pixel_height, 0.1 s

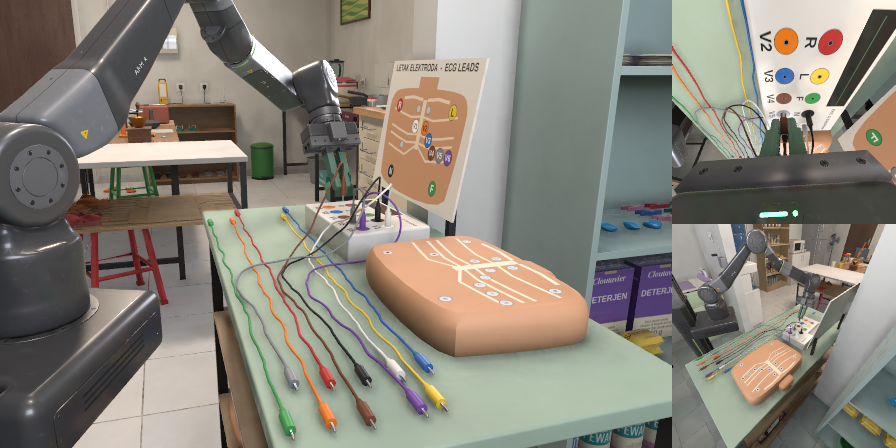R 10 218 1112, 22 87 -44, 89 0 45, 10. Camera 342, 0 26 96, 100 0 0

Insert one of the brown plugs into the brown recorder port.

R342191105500500500490
